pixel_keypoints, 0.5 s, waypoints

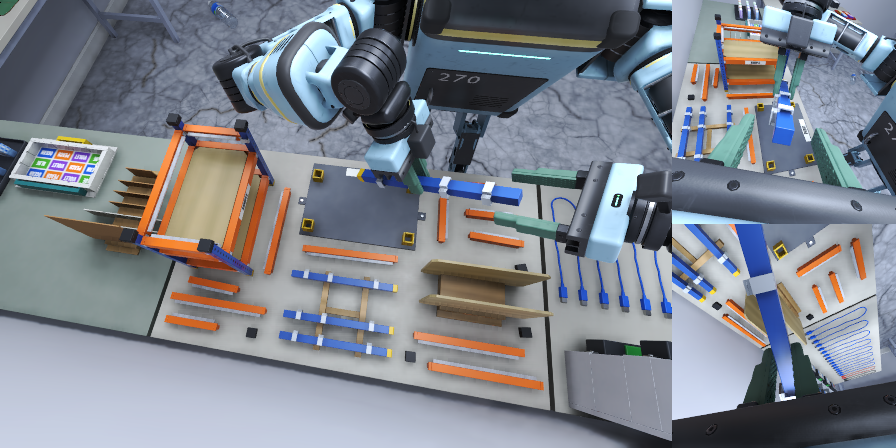R 138 -72 511, 48 51 71, 48 -83 27, 17. L 248 -37 428, -73 -22 65, 49 -83 27, 64. Base. Camera 834, -5 -34 -94

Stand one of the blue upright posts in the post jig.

R557356502579441506584426497 L788481502679438489668476515 B500500500
